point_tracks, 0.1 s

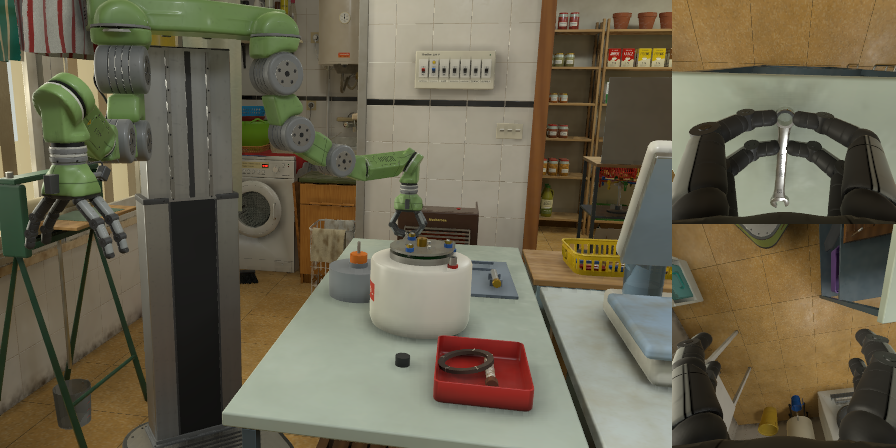R -456 42 1070, -1 98 21, 94 8 -33, 126, tips 19 -85 140, 18 85 140, -18 85 140, -18 -85 140. L 239 43 2047, -1 98 22, 98 5 -19, 13, tips 18 15 130, 18 -14 130, -18 -12 129, -18 10 129. Base. Camera 503, 1 -98 -21
0: (69.8, 178.9, 1.044)
1: (42.7, 242.9, 1.094)
2: (109.6, 250.7, 1.046)
3: (0.019, -0.085, 0.140)
4: (0.018, 0.085, 0.140)
5: (-0.018, 0.085, 0.140)
6: (-0.018, -0.085, 0.140)
10: (407.5, 200.6, 2.021)
11: (411.1, 236.1, 2.044)
12: (401.2, 235.5, 2.050)
13: (0.018, 0.015, 0.130)
14: (0.018, -0.014, 0.130)
15: (-0.018, -0.012, 0.129)
16: (-0.018, 0.010, 0.129)
base: (0.000, 0.000, 0.000)

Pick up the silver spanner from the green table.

0: (69.4, 179.0, 1.044)
1: (42.4, 243.1, 1.094)
2: (109.2, 250.9, 1.046)
10: (410.6, 192.8, 1.998)
11: (412.2, 228.7, 2.022)
12: (406.1, 228.3, 2.026)
13: (0.018, 0.004, 0.123)
14: (0.018, 0.005, 0.118)
15: (-0.018, 0.006, 0.118)
16: (-0.018, -0.007, 0.118)
